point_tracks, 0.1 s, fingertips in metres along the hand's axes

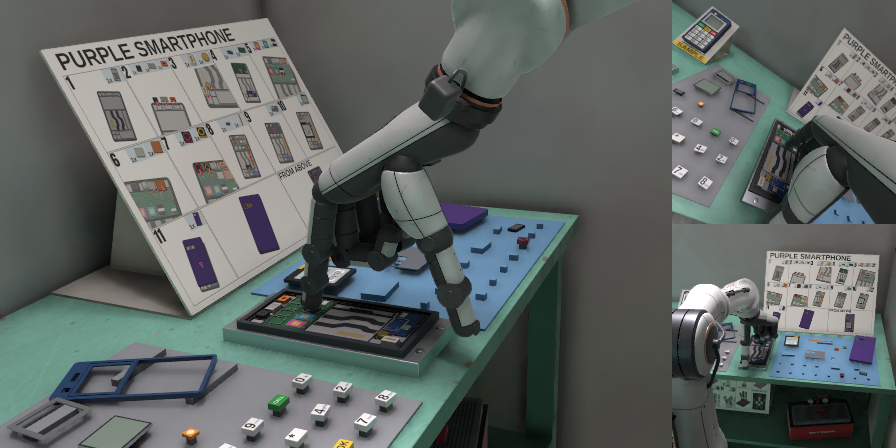R 43 74 740, 9 96 27, -82 -8 56, 99, tips 22 -16 175, 22 148 176, 9 62 106, -14 58 94, -30 56 85. Base. Camera 1098, -5 -95 -30
0: (370.7, 176.1, 0.707)
1: (439.5, 312.4, 0.707)
2: (328.4, 294.9, 0.774)
3 thumb: (0.022, -0.016, 0.175)
4 index: (0.022, 0.148, 0.176)
5 middle: (0.009, 0.062, 0.106)
6 ring: (-0.014, 0.058, 0.094)
7 little: (-0.030, 0.056, 0.085)
base: (0.000, 0.000, 0.000)

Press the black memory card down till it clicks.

0: (370.1, 176.6, 0.708)
1: (439.6, 312.6, 0.707)
2: (328.1, 295.6, 0.774)
3 thumb: (0.021, -0.015, 0.176)
4 index: (0.022, 0.151, 0.175)
7 little: (-0.030, 0.056, 0.084)
